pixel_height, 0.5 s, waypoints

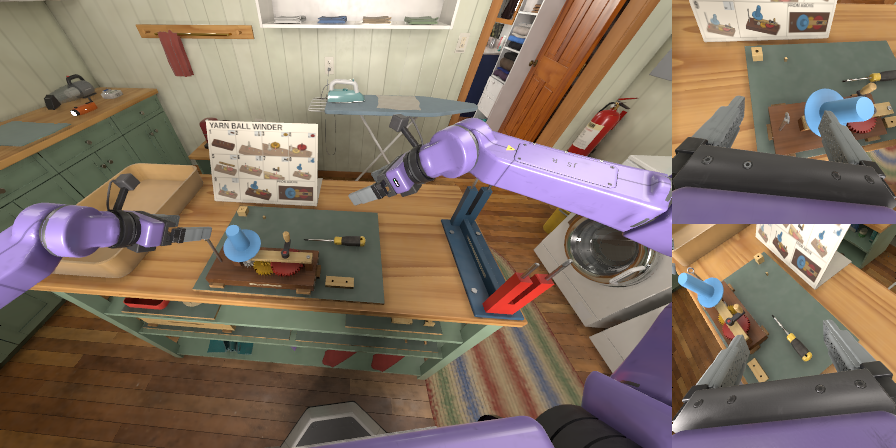R 74 315 428, -61 67 43, 57 0 82, 94. L -356 393 373, 28 68 68, 93 0 -38, 94. Base. Head -6 46. Camera 594, 0 72 70, 100 0 0

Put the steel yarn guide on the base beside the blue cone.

R367186278 L185220209501504500500 B500500500
